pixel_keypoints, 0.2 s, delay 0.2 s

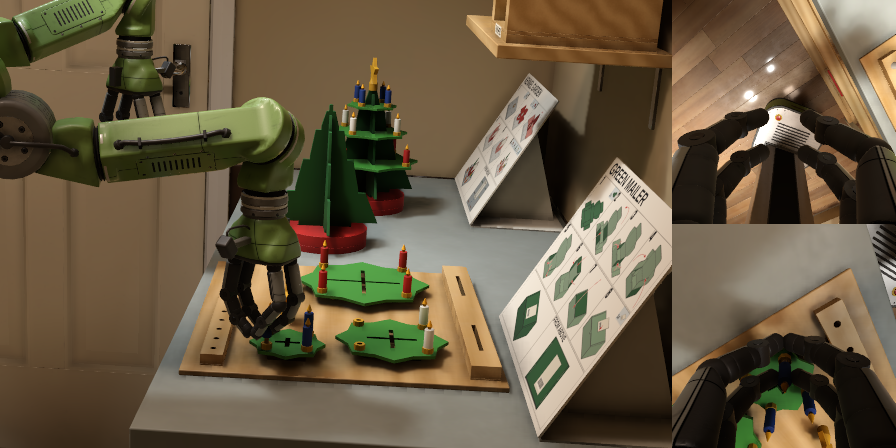R -99 131 1460, -5 97 26, -86 -17 48, 0, tips 18 -7 146, 18 7 146, -18 13 146, -18 -12 146. L -343 -134 1887, -6 96 26, 79 21 -58, 26, tips 18 21 146, 18 -21 147, -18 -21 147, -18 21 147. Base. Camera 578, 6 -96 -26

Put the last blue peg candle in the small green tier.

R427521501431655500416649502t500502499i500497499m500493498r500506498 L299275500308384499288377501t500499500i500500500m500500500r500500500 B500500500
